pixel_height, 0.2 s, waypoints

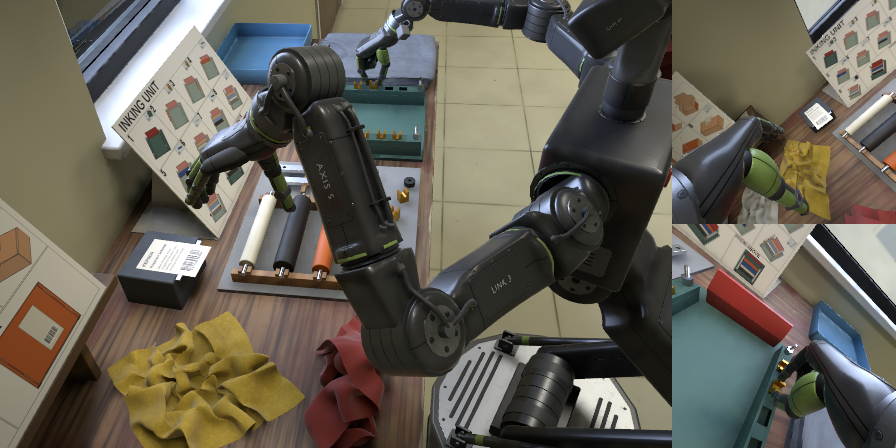R 56 756 1367, 1 100 0, -98 1 18, 8, tips 16 28 124, 16 58 125, 7 45 63, -10 43 56, -22 41 51. L -143 500 606, -1 100 0, 96 1 -29, 96, tips 15 12 123, 21 -106 124, 4 -106 125, -13 -107 122, -28 -104 102. Base. Camera 829, -3 67 74, 100 5 0

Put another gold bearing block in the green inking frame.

R371080072503500502492t502518495i502485494m500500500r500499500l500500500 L246196329 B500500500
